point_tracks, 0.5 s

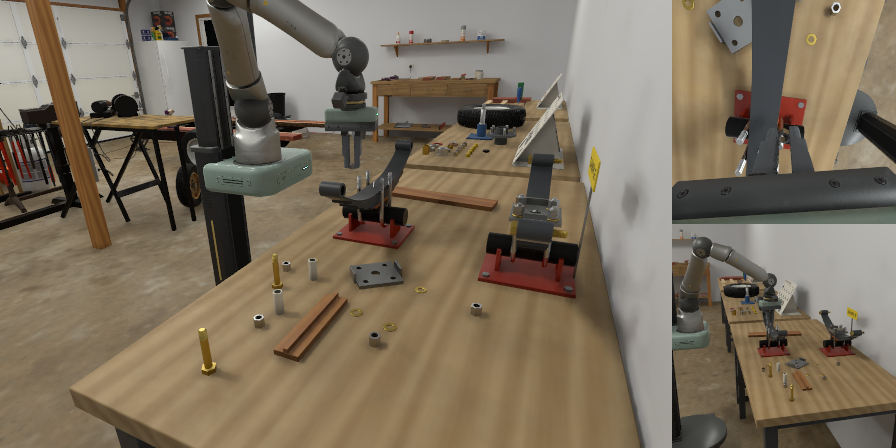R 37 -141 943, 3 93 36, -97 -5 22, 12. Base. Camera 1216, -3 -93 -37
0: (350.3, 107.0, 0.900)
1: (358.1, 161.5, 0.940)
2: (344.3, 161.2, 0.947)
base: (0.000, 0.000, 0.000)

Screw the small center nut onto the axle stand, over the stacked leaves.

0: (373.5, 114.6, 0.950)
1: (377.8, 165.7, 0.993)
2: (369.5, 166.1, 0.993)
